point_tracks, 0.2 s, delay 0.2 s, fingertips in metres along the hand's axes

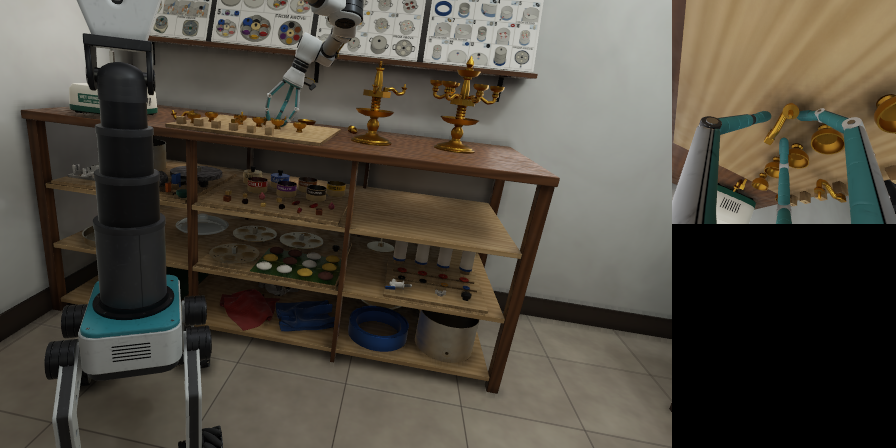R -228 -396 1613, -45 84 30, -2 32 -95, 46, tips 0 -29 200, 26 15 200, -25 15 200. Base. Camera 1016, 10 -94 -33
0: (288.2, 89.7, 1.578)
1: (276.5, 118.5, 1.645)
2: (273.8, 120.1, 1.582)
3 thumb: (0.000, -0.029, 0.200)
4 index: (0.026, 0.015, 0.200)
5 middle: (-0.025, 0.015, 0.200)
base: (0.000, 0.000, 0.000)

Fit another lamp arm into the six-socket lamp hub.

0: (287.6, 90.7, 1.578)
1: (276.0, 119.4, 1.644)
2: (273.4, 121.0, 1.585)
3 thumb: (0.000, -0.026, 0.200)
4 index: (0.023, 0.013, 0.199)
5 middle: (-0.022, 0.013, 0.200)
